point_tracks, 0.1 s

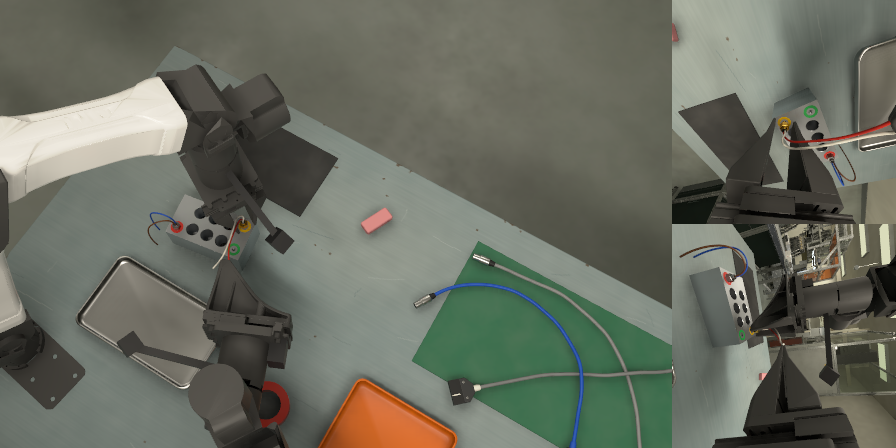R -138 55 874, 12 -89 45, 1 -45 -89, 0. L -124 -1 958, 0 35 94, -87 46 -18, 22. Camera 962, 0 -35 -94
0: (203.3, 362.0, 0.821)
1: (224.4, 270.7, 0.883)
2: (222.2, 264.4, 0.865)
10: (231.7, 186.4, 0.846)
11: (229.5, 229.3, 0.954)
12: (257.2, 214.9, 0.962)

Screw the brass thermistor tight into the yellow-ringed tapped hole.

0: (203.2, 361.9, 0.820)
1: (224.4, 270.6, 0.883)
2: (222.3, 264.2, 0.865)
10: (231.8, 185.7, 0.847)
11: (233.9, 230.5, 0.954)
12: (252.8, 212.7, 0.964)
